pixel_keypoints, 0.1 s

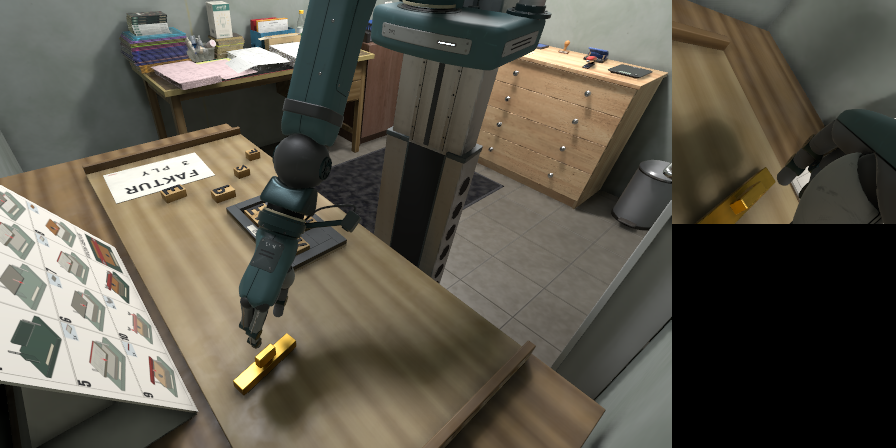R -98 144 537, -11 79 60, -38 52 -76, 28, tips 15 17 125, 15 77 125, 6 43 74. Camera 534, 4 -79 -62

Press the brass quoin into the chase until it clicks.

R407562499433643485410673498t500500500i500500500m499500500
